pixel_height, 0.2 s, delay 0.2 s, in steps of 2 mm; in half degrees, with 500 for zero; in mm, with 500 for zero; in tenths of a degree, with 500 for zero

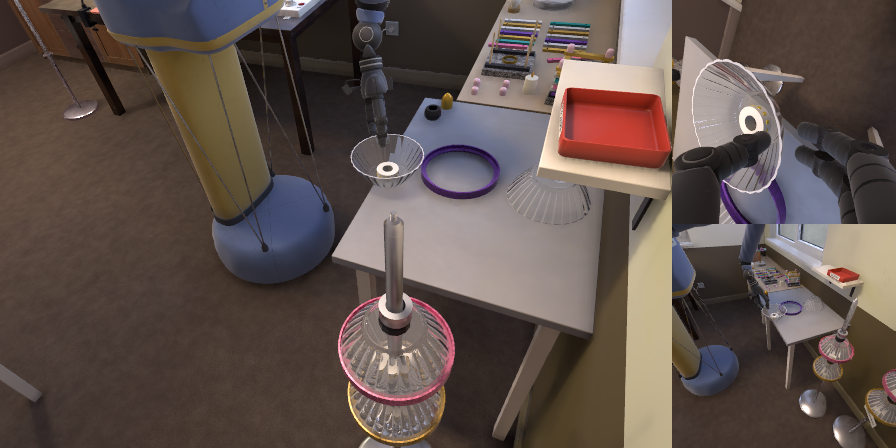R 52 699 996, 7 86 -51, -6 51 86, 29, tips 0 -27 176, 15 25 178, -15 24 178. Base. Camera 1500, -7 71 70, 99 10 0

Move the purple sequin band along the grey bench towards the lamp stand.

R379131409t500500500i500500500m500500500 B500500500
